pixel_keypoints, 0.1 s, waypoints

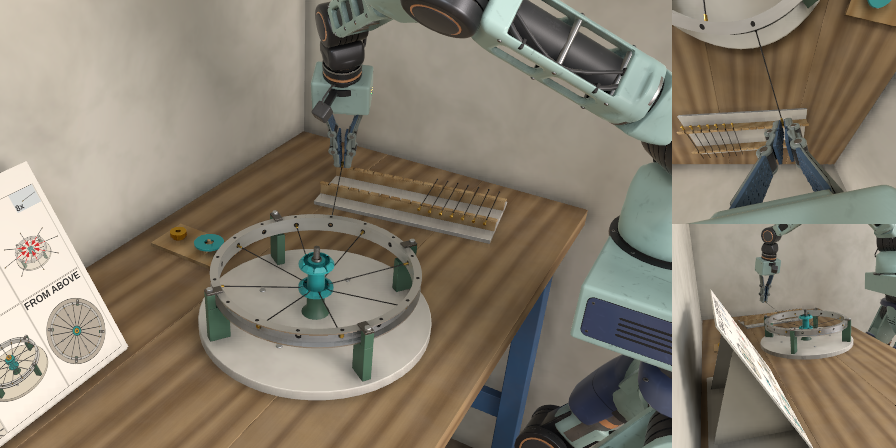R 13 -122 1382, 1 65 76, -99 -10 10, 5. Base. Camera 752, 3 -86 -51

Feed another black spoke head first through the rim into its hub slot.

R505325495511403495500402495 B500500500
